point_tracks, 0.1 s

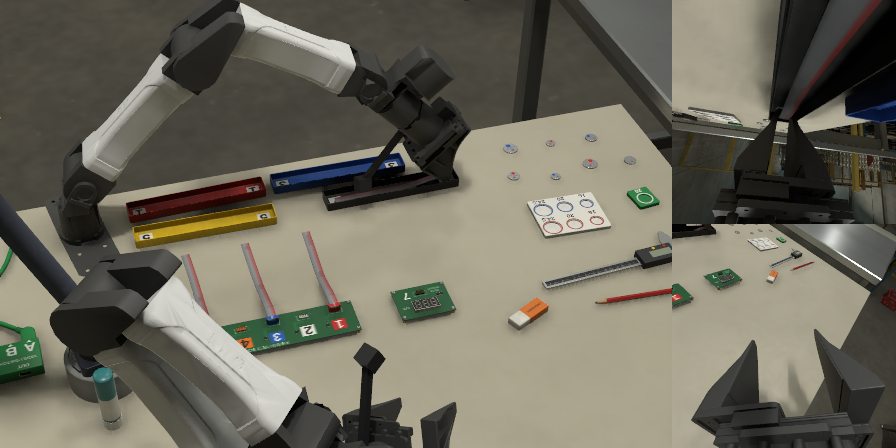R 101 215 1316, 61 -13 78, 78 -3 -62, 75. L 171 -81 1806, 66 42 63, -28 -64 72, 16. Camera 1149, -1 -75 -66
0: (360.3, 434.3, 1.223)
1: (388.4, 403.5, 1.346)
2: (455.5, 409.0, 1.287)
10: (394.9, 138.1, 1.731)
11: (437.5, 166.4, 1.819)
12: (445.1, 179.8, 1.793)

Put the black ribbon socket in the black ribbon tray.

0: (360.3, 434.3, 1.223)
1: (388.5, 403.5, 1.346)
2: (455.6, 409.1, 1.287)
10: (395.0, 138.0, 1.731)
11: (436.0, 163.4, 1.824)
12: (446.8, 182.5, 1.788)
